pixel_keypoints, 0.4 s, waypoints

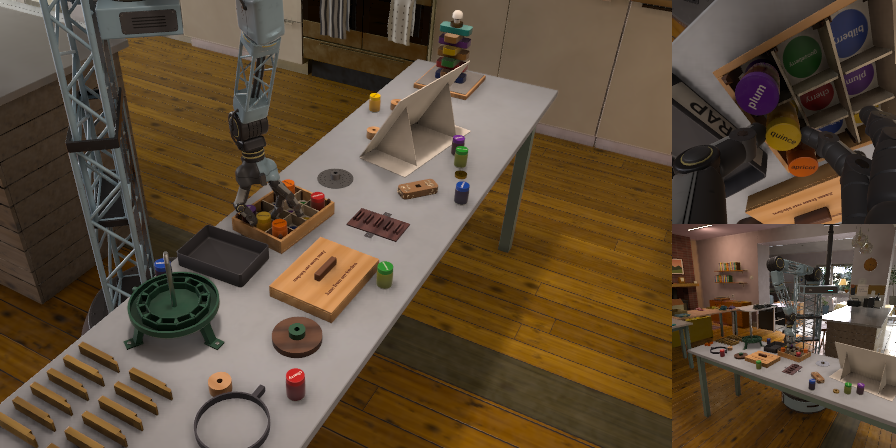R -203 -25 1930, 9 86 50, 91 -27 30, 36, tips 0 -32 176, 30 94 176, 0 28 178, -30 95 176. Base. Camera 1194, 1 -81 -59

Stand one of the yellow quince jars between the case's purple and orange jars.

R421428500417490499438480501t500499500i500500500m500502500r500500500 B500500500
